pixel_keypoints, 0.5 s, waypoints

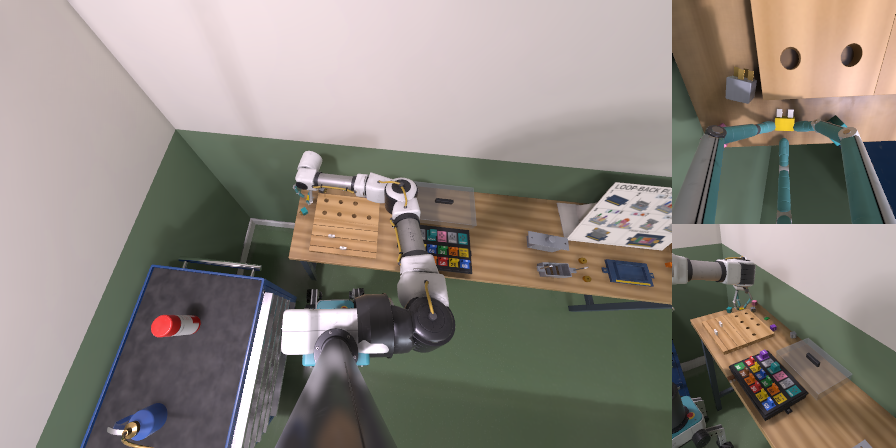R -145 -133 1217, -16 33 93, -63 69 -36, 26, tips 0 -21 199, 18 12 199, -13 7 198. Base. Camera 1095, 0 -36 -93

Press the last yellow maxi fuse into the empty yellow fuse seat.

R478436446477452449472458453t500504499i497495499m499500501 B500500500
